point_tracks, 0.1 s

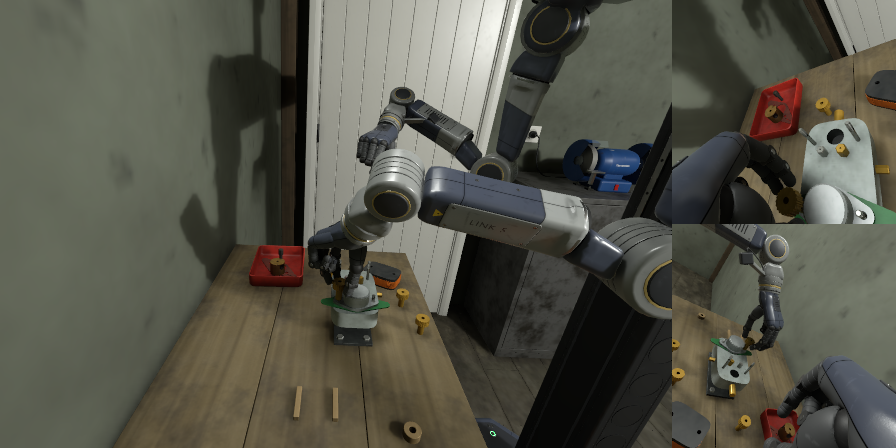R 97 -115 799, -20 97 12, -43 2 -90, 10, tips 15 29 125, 15 65 125, 6 43 74, -10 40 66, -21 39 59. L 8 101 568, -6 92 39, 56 36 -75, 29, tips 14 -25 125, 23 -69 126, 6 -69 125, -10 -40 66, -21 -39 59. Base. Camera 430, 6 -92 -39
0: (385.8, 126.2, 0.784)
1: (376.8, 176.5, 0.812)
2: (372.8, 175.2, 0.785)
3: (0.015, 0.029, 0.125)
4: (0.015, 0.065, 0.125)
5: (0.006, 0.043, 0.074)
6: (-0.010, 0.040, 0.066)
7: (-0.021, 0.039, 0.059)
10: (344.5, 217.0, 0.521)
11: (347.8, 288.2, 0.550)
12: (331.8, 274.4, 0.586)
13: (0.014, -0.025, 0.125)
14: (0.023, -0.069, 0.126)
15: (0.006, -0.069, 0.125)
16: (-0.010, -0.040, 0.066)
17: (-0.021, -0.039, 0.059)
base: (0.000, 0.000, 0.000)

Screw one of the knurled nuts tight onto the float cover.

0: (385.6, 126.3, 0.784)
1: (376.5, 176.6, 0.813)
2: (372.6, 175.2, 0.785)
3: (0.015, 0.028, 0.125)
5: (0.006, 0.044, 0.074)
7: (-0.021, 0.038, 0.059)
10: (344.5, 216.4, 0.522)
11: (352.0, 285.0, 0.558)
12: (327.7, 275.9, 0.580)
13: (0.015, -0.025, 0.125)
14: (0.024, -0.068, 0.126)
16: (-0.010, -0.040, 0.065)
